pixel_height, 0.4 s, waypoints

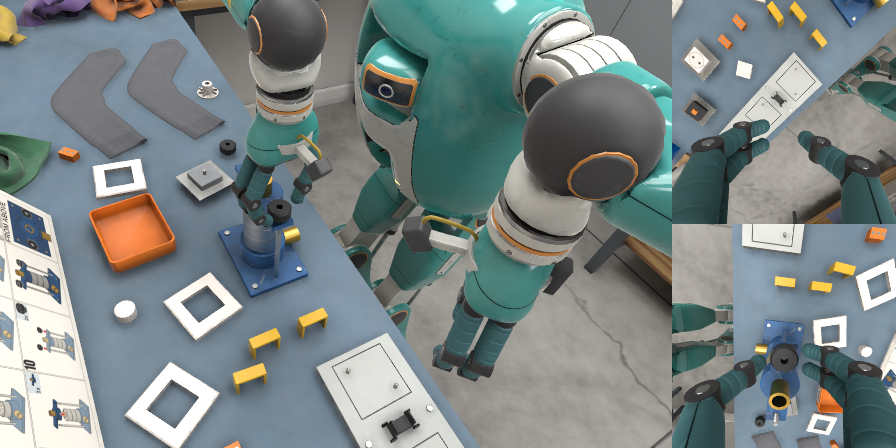R -19 450 426, 0 100 0, -77 0 -63, 39, tips 0 -28 146, 12 28 146, -12 27 146. L 165 387 216, 0 100 1, 32 0 95, 30, tips 0 24 145, 12 -24 147, -12 -24 147. Base. Camera 629, 9 75 66, 99 -12 0

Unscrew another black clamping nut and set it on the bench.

R279204173500500500472t500511498i500488498m500489499 L459331243500500500501t500501500i500500500m500500500 B500500500
